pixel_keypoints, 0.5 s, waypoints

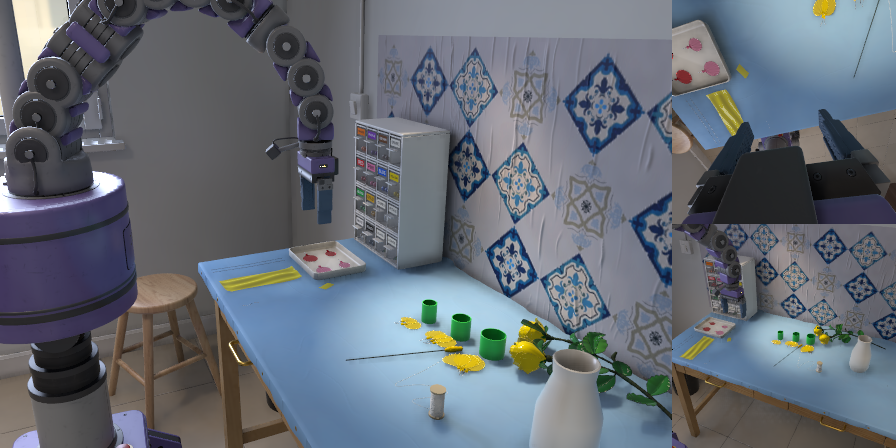R -43 -28 1227, 0 95 32, 36 30 -88, 94. Base. Camera 601, 0 -95 -32

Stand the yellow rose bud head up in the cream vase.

R479397499 B555385524
